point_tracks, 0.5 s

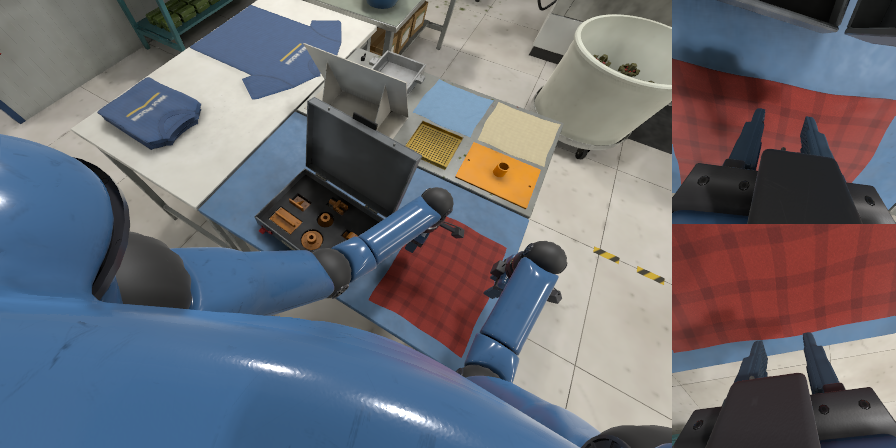R 450 178 813, 0 46 89, 55 -74 39, 44. L 241 54 877, 0 47 88, 55 -74 39, 44. Base. Camera 888, 0 -46 -89
0: (516.4, 272.0, 0.707)
1: (488.7, 294.5, 0.801)
2: (496.3, 276.1, 0.826)
10: (423.7, 222.3, 0.771)
11: (417.6, 232.8, 0.890)
12: (408.3, 248.6, 0.865)
base: (0.000, 0.000, 0.000)

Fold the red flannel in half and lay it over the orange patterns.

0: (503.7, 280.1, 0.759)
1: (479.4, 300.3, 0.853)
2: (486.8, 282.7, 0.878)
10: (418.0, 233.9, 0.822)
11: (412.9, 241.9, 0.941)
12: (404.1, 257.2, 0.916)
